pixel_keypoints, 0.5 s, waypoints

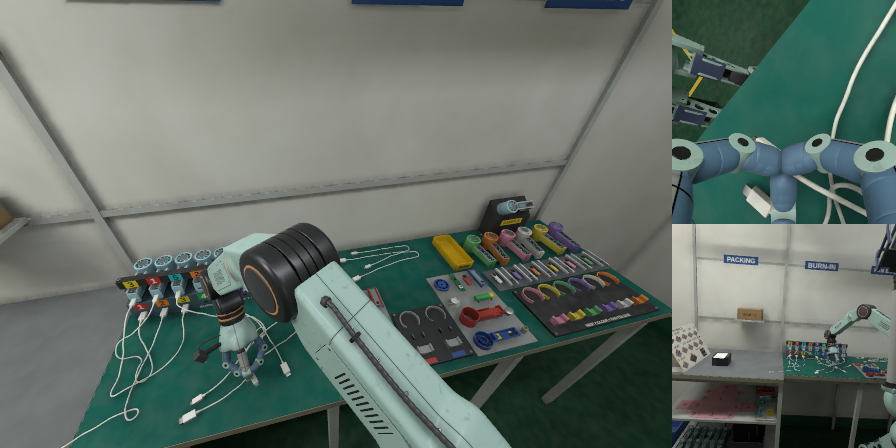R -213 373 645, 23 96 14, -38 -4 92, 2, tips 0 -10 131, 5 2 133, -10 5 132. Base. Camera 731, 0 -81 -59

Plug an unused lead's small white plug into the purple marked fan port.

R389645456412703501409699486t500505497i490496492m510495493
